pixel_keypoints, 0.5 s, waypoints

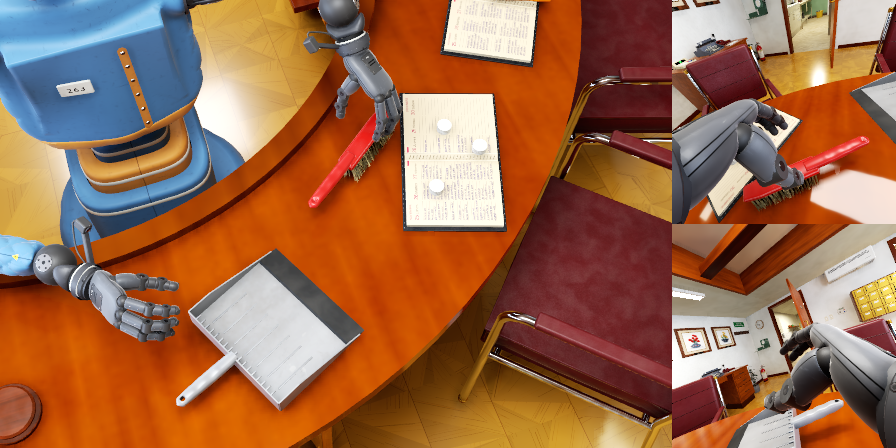R -277 127 1412, 97 10 24, 16 51 -85, 67, tips 17 6 124, 27 88 125, 6 90 125, -16 89 121. L 46 -196 1619, -20 71 67, -84 -48 26, 70, tips 17 -5 124, 28 -91 125, 6 -93 125, -17 -93 121. Camera 1495, -1 -47 -89

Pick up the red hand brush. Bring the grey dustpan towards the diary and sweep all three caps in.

R296663498352665522372686527t500500499i500499500m500499500r500500500 L537268500502329501544363500t500504500i500499500r500500500
